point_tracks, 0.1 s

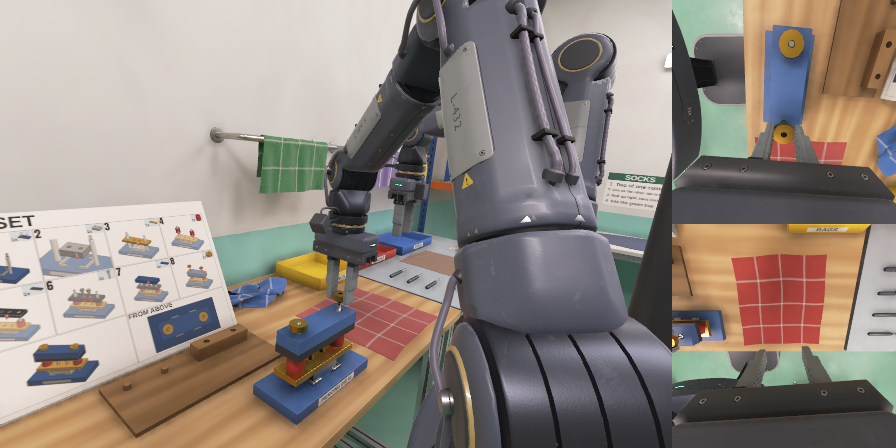R 157 12 826, -9 98 20, 53 -12 84, 50. L 8 129 639, -9 98 20, -79 -19 58, 27. Base. Camera 406, 9 -97 -20
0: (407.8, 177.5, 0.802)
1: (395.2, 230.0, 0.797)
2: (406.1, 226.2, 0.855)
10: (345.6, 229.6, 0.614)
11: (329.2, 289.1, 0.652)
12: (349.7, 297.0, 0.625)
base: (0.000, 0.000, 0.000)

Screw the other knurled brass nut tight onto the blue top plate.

0: (407.7, 177.5, 0.802)
1: (395.2, 230.1, 0.797)
2: (406.1, 226.2, 0.855)
10: (345.4, 230.7, 0.615)
11: (334.8, 292.3, 0.645)
12: (343.4, 295.7, 0.633)
